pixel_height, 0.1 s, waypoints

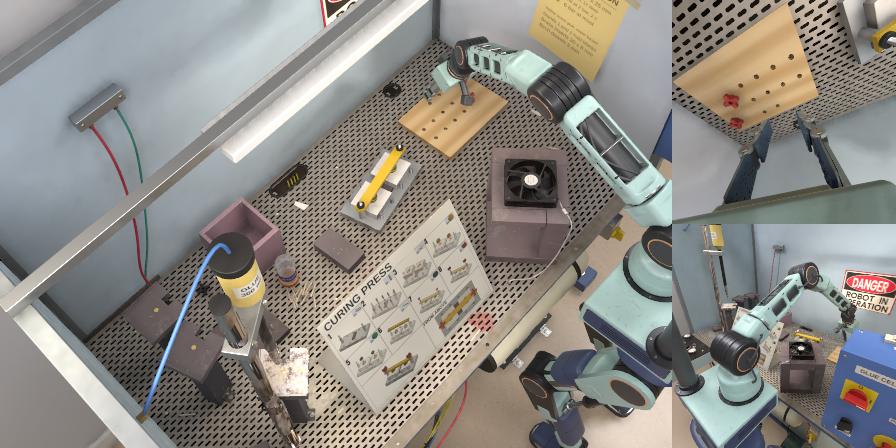R 122 1615 1354, -24 90 37, -84 0 -54, 46. Base. Camera 1746, -8 86 51, 100 9 0

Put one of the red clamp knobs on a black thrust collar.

R457069117502512501500 B500500500
